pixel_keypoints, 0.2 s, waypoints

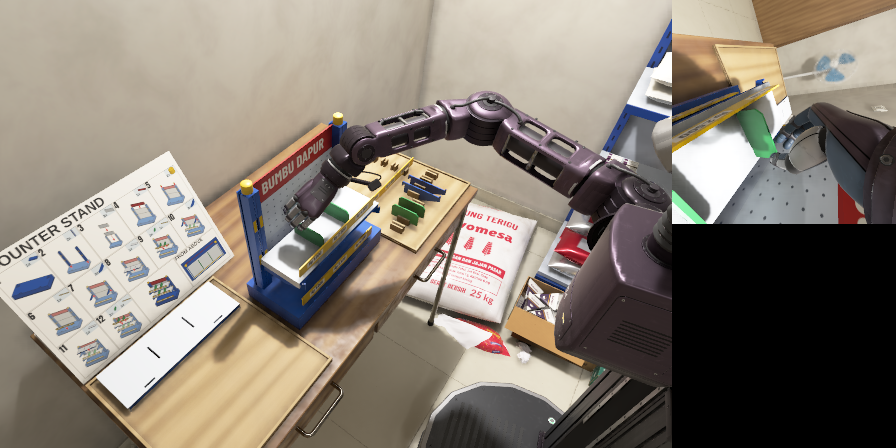R -71 -8 939, -47 42 78, -45 65 -62, 14, tips 13 26 105, 18 53 105, 3 53 105, -11 53 102, -24 55 92. Base. Camera 873, 0 -70 -72

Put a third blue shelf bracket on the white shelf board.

R491450496t500500500i500500500m500500500r500500500l500500500 B500500500
